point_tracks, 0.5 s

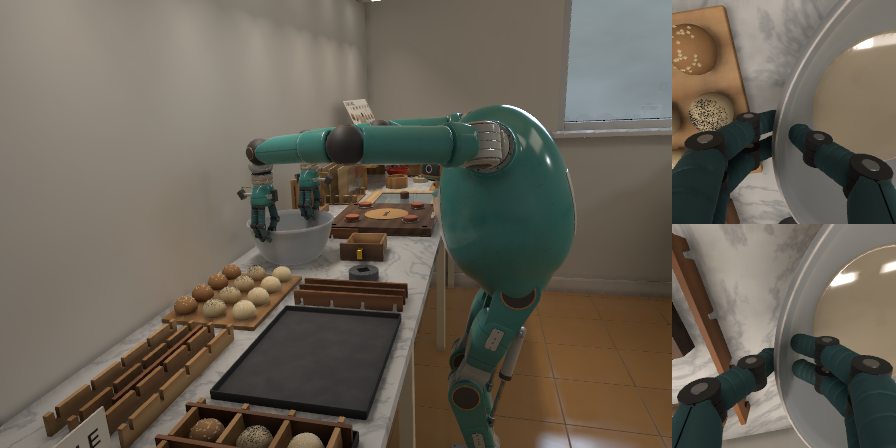R -77 -31 1576, 6 97 25, -46 25 -85, 7, tips 0 -11 146, 12 13 147, -12 14 147. L -192 33 1365, 5 97 25, 45 -25 86, 4, tips 0 13 146, 12 -8 147, -12 -8 147. Base. Camera 1327, -6 -96 -26
0: (308.7, 176.7, 1.546)
1: (313.4, 212.4, 1.588)
2: (309.2, 214.4, 1.565)
3: (0.000, -0.011, 0.146)
4: (0.012, 0.013, 0.147)
5: (-0.012, 0.014, 0.147)
10: (262.7, 192.8, 1.335)
11: (269.0, 233.7, 1.375)
12: (264.2, 236.0, 1.355)
13: (0.000, 0.013, 0.146)
14: (0.012, -0.008, 0.147)
15: (-0.012, -0.008, 0.147)
base: (0.000, 0.000, 0.000)

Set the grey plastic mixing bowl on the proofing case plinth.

0: (308.8, 177.0, 1.547)
1: (313.0, 212.9, 1.586)
2: (309.9, 214.4, 1.569)
3: (0.000, 0.003, 0.139)
4: (0.012, 0.003, 0.142)
5: (-0.012, 0.003, 0.142)
10: (262.6, 192.9, 1.335)
11: (268.5, 234.0, 1.373)
12: (264.4, 235.9, 1.356)
13: (0.000, -0.004, 0.139)
14: (0.012, 0.003, 0.141)
15: (-0.012, 0.002, 0.142)
